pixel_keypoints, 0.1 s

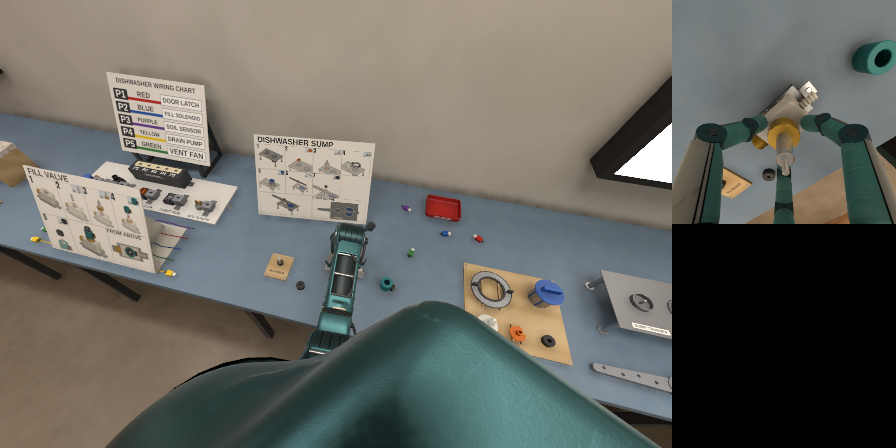R 29 120 881, 0 62 79, 5 79 -61, 46, tips 0 -31 153, 27 16 153, -27 16 153. Base. Head -49 54. Camera 1678, 0 -58 -81

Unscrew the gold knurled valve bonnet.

R509522500507543497509566503t500506500i495497500m505497500 B500500500
